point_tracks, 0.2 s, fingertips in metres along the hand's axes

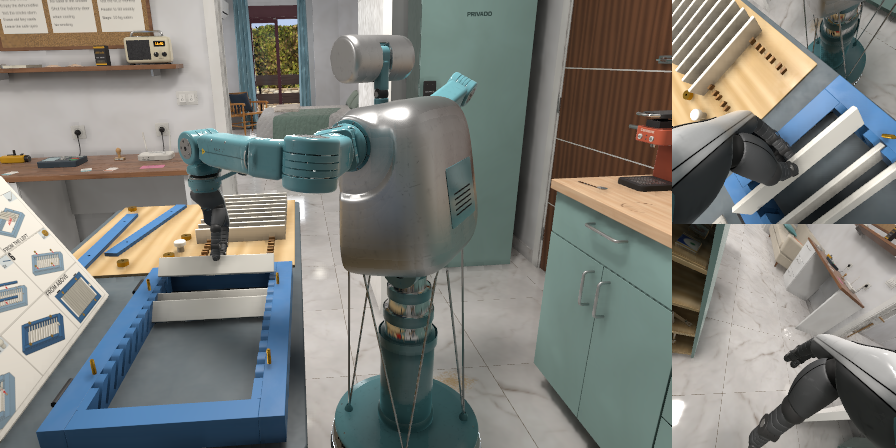R 199 -51 1785, 9 95 29, -84 -8 54, 96, tips 15 -12 123, 21 106 124, 4 106 125. L -243 64 976, 7 94 -33, 4 -33 -94, 3, tips 15 -38 125, 21 -55 126, 4 -56 125. Base. Camera 1340, -2 -94 -33
0: (386.5, 177.9, 1.750)
1: (402.5, 210.4, 1.754)
2: (374.6, 208.3, 1.816)
3 thumb: (0.015, -0.012, 0.123)
4 index: (0.021, 0.106, 0.124)
5 middle: (0.004, 0.106, 0.125)
10: (217.2, 200.1, 1.016)
11: (215.1, 252.9, 0.966)
12: (217.3, 255.9, 0.987)
13 thumb: (0.015, -0.038, 0.125)
14 index: (0.021, -0.055, 0.126)
15 middle: (0.004, -0.056, 0.125)
base: (0.000, 0.000, 0.000)

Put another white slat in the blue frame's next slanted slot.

10: (216.1, 203.8, 1.012)
11: (215.1, 257.0, 0.963)
12: (216.9, 259.6, 0.982)
13 thumb: (0.017, -0.055, 0.118)
14 index: (0.020, -0.044, 0.122)
15 middle: (0.004, -0.051, 0.123)
